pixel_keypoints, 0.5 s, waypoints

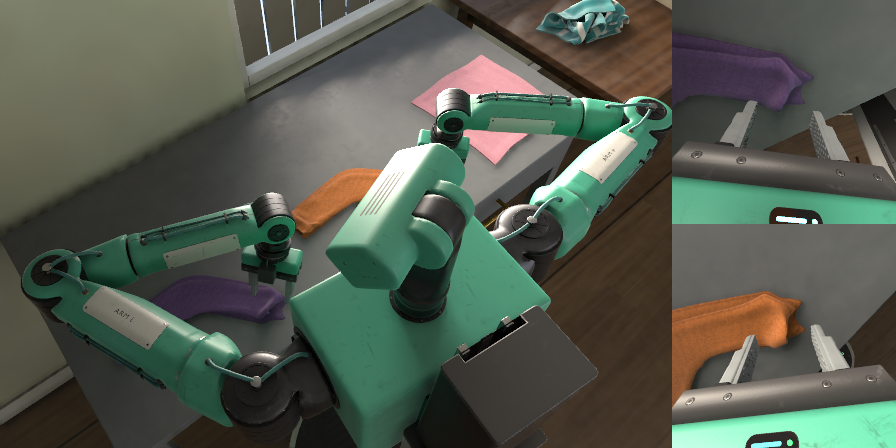R 235 -119 1308, -4 55 83, 98 18 -8, 62. L -134 142 1135, -10 73 68, 97 21 -9, 62. Base. Camera 1842, -2 -56 -83

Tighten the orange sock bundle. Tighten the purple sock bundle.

R603396534577439532610447532 L440558540457621537420609537
